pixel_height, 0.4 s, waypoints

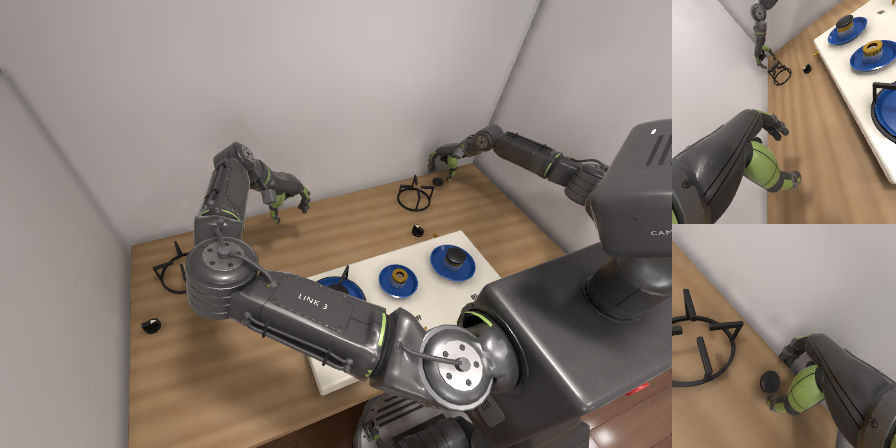R 395 748 926, 0 100 0, -60 0 80, 58, tips 15 10 125, 24 83 125, 7 83 125, -10 40 66, -21 39 60. L -95 622 592, 0 100 0, -80 0 -59, 59, tips 14 -10 124, 24 -84 126, 6 -84 125, -10 -40 66, -21 -39 60. Base. Camera 799, 3 74 67, 100 -3 0

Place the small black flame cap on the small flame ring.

R439175033500500500499t500500500i500500500m500500500r500500500l500500500 L290212176500500500501t500501500i500500500m500500500r500500500l500500500 B500500500
